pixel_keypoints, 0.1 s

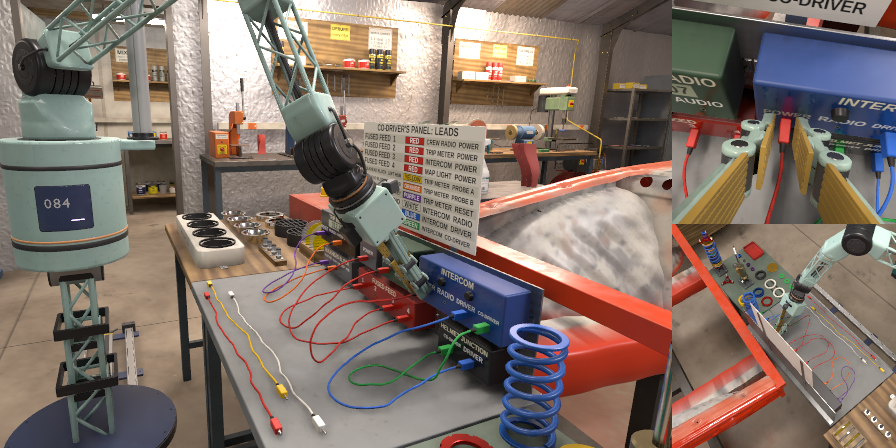R 165 123 968, 54 72 43, 42 22 -88, 22. Camera 483, 1 -97 -23

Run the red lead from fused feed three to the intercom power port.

R547521495
